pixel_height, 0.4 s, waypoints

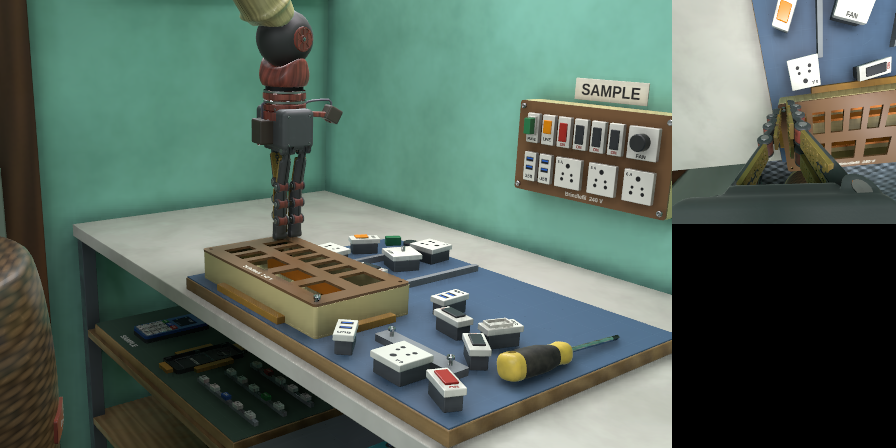R -74 297 1148, 0 100 1, 52 1 -85, 8. Camera 380, 1 25 97, 100 -2 0

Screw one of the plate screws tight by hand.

R283223083500587500499
